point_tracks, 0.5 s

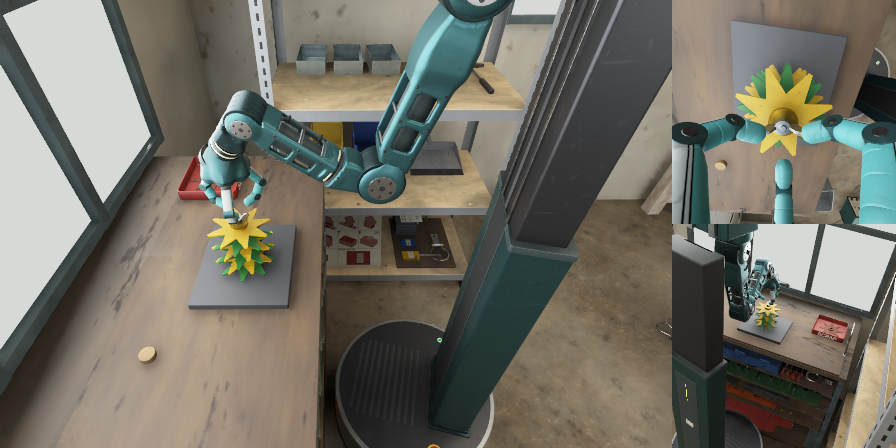R -214 -29 815, 1 74 68, 92 26 -29, 41, tips 0 -29 137, 25 14 136, -25 15 136. Base. Camera 1518, 0 -74 -67
0: (223.8, 162.3, 0.734)
1: (223.3, 206.1, 0.824)
2: (247.5, 213.1, 0.806)
3: (0.000, -0.029, 0.137)
4: (0.025, 0.014, 0.136)
5: (-0.025, 0.015, 0.136)
base: (0.000, 0.000, 0.000)

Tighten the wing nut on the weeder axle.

0: (226.7, 170.2, 0.748)
1: (226.9, 213.0, 0.836)
2: (247.8, 219.5, 0.820)
3: (0.000, -0.024, 0.137)
4: (0.021, 0.012, 0.136)
5: (-0.021, 0.013, 0.136)
